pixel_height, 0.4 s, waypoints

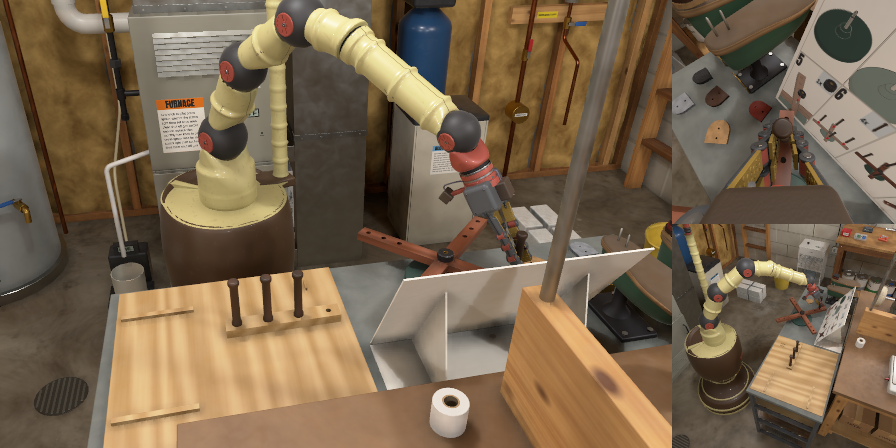R 365 672 986, 47 85 -23, -45 0 -89, 15. Base. Camera 793, 1 52 85, 100 -1 0

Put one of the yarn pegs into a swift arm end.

R515260112500500500494 B500500500
